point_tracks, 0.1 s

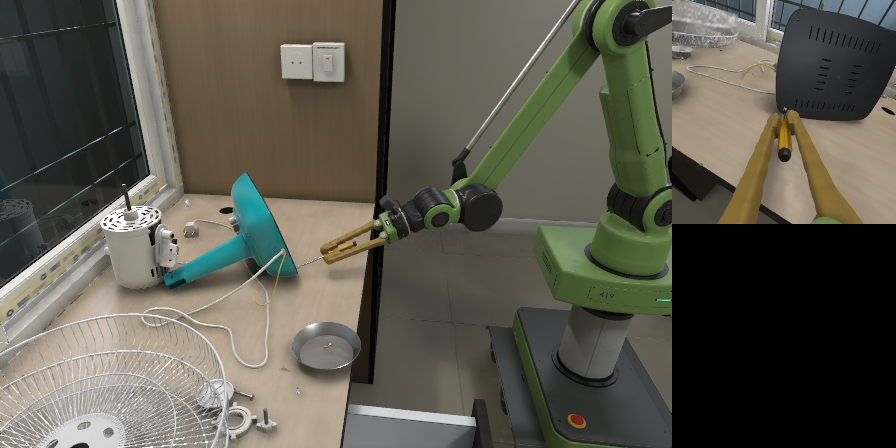R -15 67 1070, -92 40 1, -32 -76 56, 8. Camera 606, 0 -89 -46
0: (376.8, 231.4, 1.068)
1: (330.1, 257.4, 1.062)
2: (326.3, 247.6, 1.077)

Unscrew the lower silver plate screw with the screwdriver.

0: (375.9, 232.3, 1.068)
1: (329.0, 257.4, 1.066)
2: (325.7, 249.6, 1.073)
